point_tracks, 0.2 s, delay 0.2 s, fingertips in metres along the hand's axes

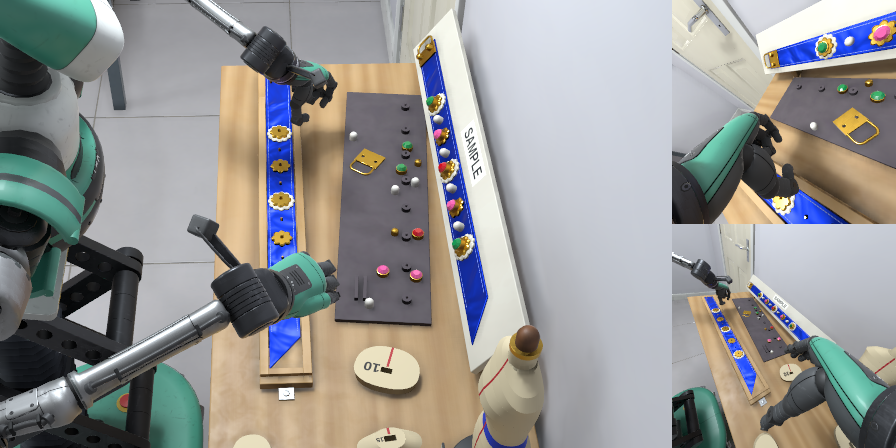R -75 93 1344, -25 38 89, 77 -49 42, 96, tips 15 -12 123, 21 106 124, 4 106 125, -13 107 122, -28 104 102. L -41 -201 1933, 2 72 69, -61 56 -56, 22, tips 17 -21 107, 16 -73 108, 6 -44 74, -10 -41 66, -21 -39 60. Base. Camera 1305, 2 -70 -71
0: (297.0, 263.5, 1.237)
1: (240.4, 319.2, 1.319)
2: (311.9, 272.6, 1.368)
3 thumb: (0.015, -0.012, 0.123)
4 index: (0.021, 0.106, 0.124)
5 middle: (0.004, 0.106, 0.125)
6 ring: (-0.013, 0.107, 0.122)
7 little: (-0.028, 0.104, 0.102)
10: (310.4, 60.2, 1.850)
11: (305.8, 119.9, 1.921)
12: (320.1, 108.5, 1.945)
13 thumb: (0.017, -0.021, 0.107)
14 index: (0.016, -0.073, 0.108)
15 middle: (0.006, -0.044, 0.074)
16 ring: (-0.010, -0.041, 0.066)
17 little: (-0.021, -0.039, 0.060)
base: (0.000, 0.000, 0.000)

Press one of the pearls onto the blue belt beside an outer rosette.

0: (296.8, 263.5, 1.236)
1: (240.2, 319.2, 1.319)
2: (311.7, 272.6, 1.368)
10: (347.5, 63.3, 1.853)
11: (336.9, 120.3, 1.929)
12: (355.3, 111.7, 1.947)
15 middle: (0.007, -0.043, 0.074)
